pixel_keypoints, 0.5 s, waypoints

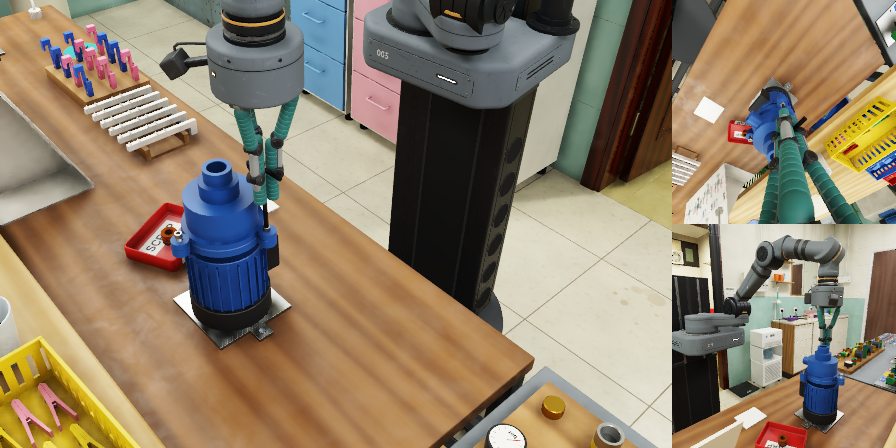R -86 -40 845, -1 78 63, 58 52 -62, 4. Base. Camera 732, 1 -77 -64

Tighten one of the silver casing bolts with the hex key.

R422310493421440490435446500 B500500500
